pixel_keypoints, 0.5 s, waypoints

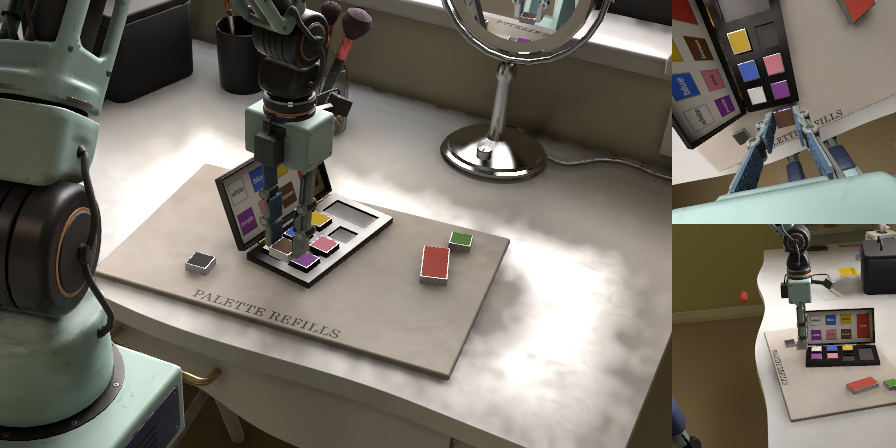R -64 14 1284, -4 84 55, 83 34 -45, 30. Base. Camera 812, 5 -83 -55

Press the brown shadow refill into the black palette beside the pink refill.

R502365563487471558510486562
